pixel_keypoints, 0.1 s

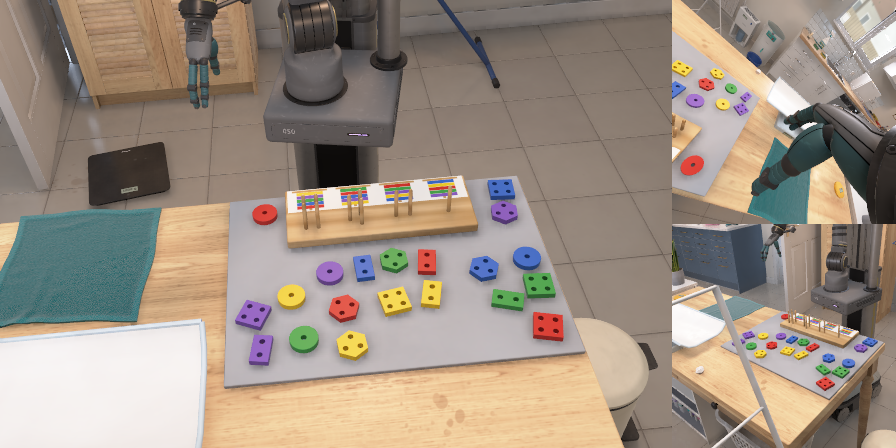R -223 -243 1284, 5 71 70, -14 70 -70, 81, tips 13 -10 103, 18 89 104, 3 90 105. Base. Camera 1813, -5 -71 -70

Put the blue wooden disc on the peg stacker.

hold
